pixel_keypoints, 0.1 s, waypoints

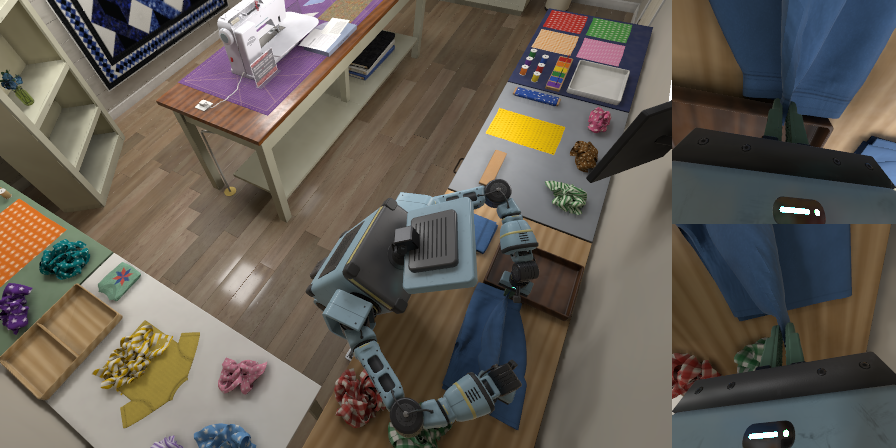R 513 575 1284, 8 56 82, 85 39 -35, 7. L 708 288 1555, 7 56 82, -85 -40 35, 7. Base. Camera 1576, -8 -56 -82

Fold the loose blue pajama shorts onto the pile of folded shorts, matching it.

R671761522656766522667775519 L681590507671607505674610508 B500500500
